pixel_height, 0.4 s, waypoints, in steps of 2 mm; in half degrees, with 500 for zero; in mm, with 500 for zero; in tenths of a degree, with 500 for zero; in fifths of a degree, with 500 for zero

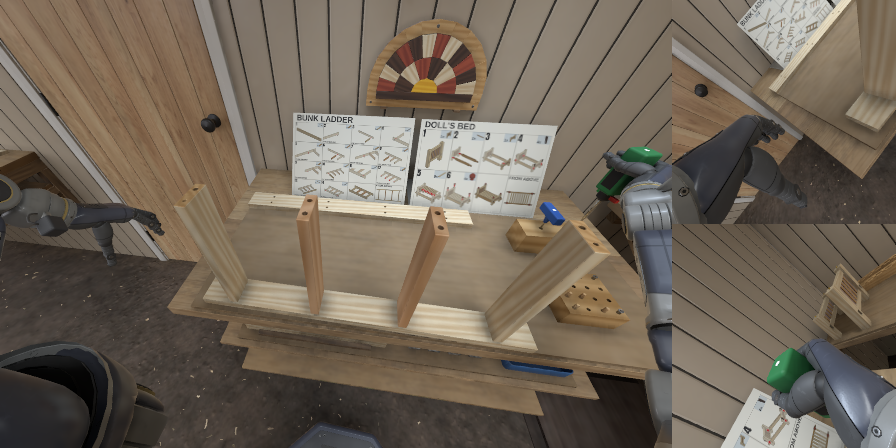R 670 285 529, -5 0 100, 100 0 5, 4, tips 14 27 124, 20 52 121, 5 42 116, -11 48 117, -29 91 109. L -467 430 378, 0 100 -2, -47 -1 -88, 94, tips 15 8 124, 21 -101 125, 4 -101 126, -12 -102 121, -28 -101 104. Base. Head 10 44. Camera 1397, 0 69 72, 100 0 0

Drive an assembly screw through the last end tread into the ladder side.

R617155556500500500496t498516500i500488493m500495495r501490494l499499500 L135244484500500500501t500501500i500500500m500499500r500499500l500500500
